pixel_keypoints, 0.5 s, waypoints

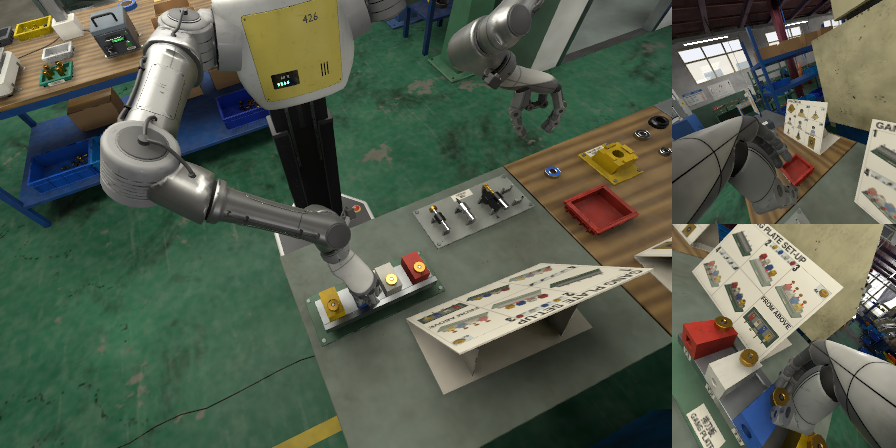R 67 166 813, 8 55 83, 68 58 -45, 22, tips 15 30 134, 26 68 135, 7 69 135, -11 44 69. L 433 -209 714, 33 72 60, -94 24 23, 33, tips 15 -26 134, 26 -75 135, 7 -75 135, -11 -43 71. Base. Camera 880, -9 -54 -84

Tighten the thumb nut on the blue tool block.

R526568500525592497528606504t503531489i497485495m498484493r500501494 L699274500683362501712349499t500500500i500500500r500500500 B500500500
